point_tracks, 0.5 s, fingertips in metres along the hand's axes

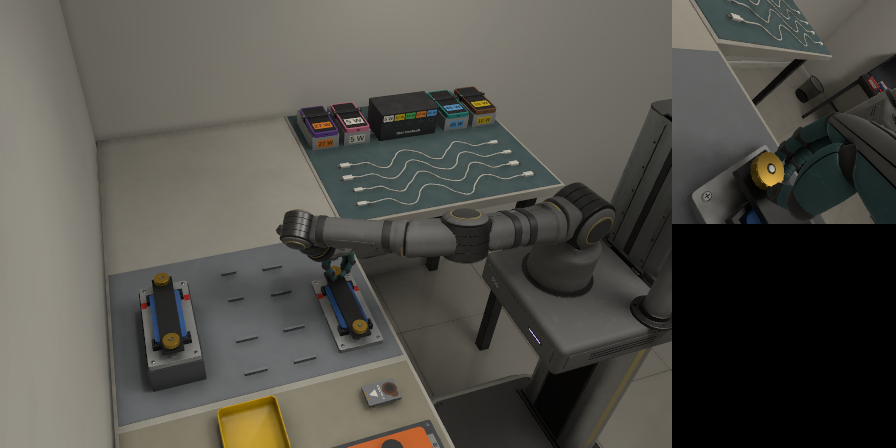R 2 109 1331, -3 76 65, 81 -36 46, 12, tips 7 28 102, 19 57 105, 5 49 103. Base. Camera 988, 4 -77 -64
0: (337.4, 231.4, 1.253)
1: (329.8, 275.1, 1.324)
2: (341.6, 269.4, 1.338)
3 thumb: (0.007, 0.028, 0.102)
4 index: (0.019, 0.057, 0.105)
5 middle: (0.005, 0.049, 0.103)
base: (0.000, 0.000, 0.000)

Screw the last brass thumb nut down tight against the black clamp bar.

0: (335.9, 224.5, 1.250)
1: (327.2, 268.9, 1.319)
2: (340.5, 262.5, 1.336)
3 thumb: (0.009, 0.025, 0.103)
4 index: (0.018, 0.058, 0.106)
5 middle: (0.005, 0.051, 0.103)
base: (0.000, 0.000, -0.001)
